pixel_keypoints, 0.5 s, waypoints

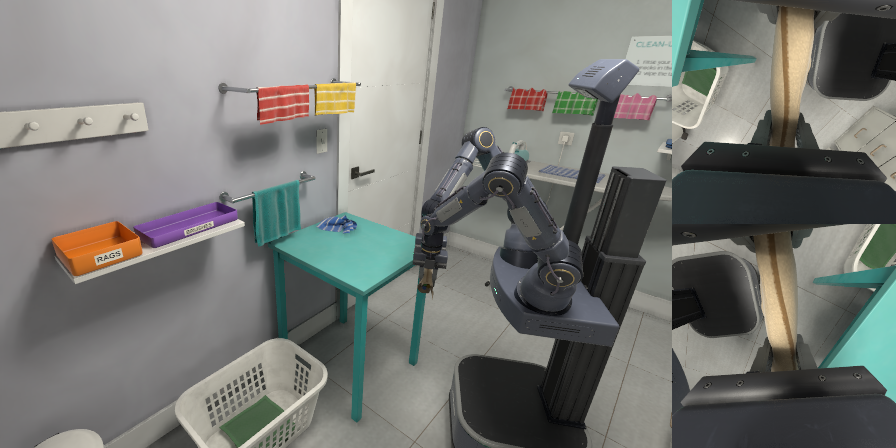R 349 157 1428, 0 92 40, -97 -10 22, 29. L 319 203 1323, -1 92 40, 97 11 -22, 30. Base. Camera 796, 1 -92 -40

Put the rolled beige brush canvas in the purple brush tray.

R594517500595561501585559499 L593540500595586501584583499 B524525460
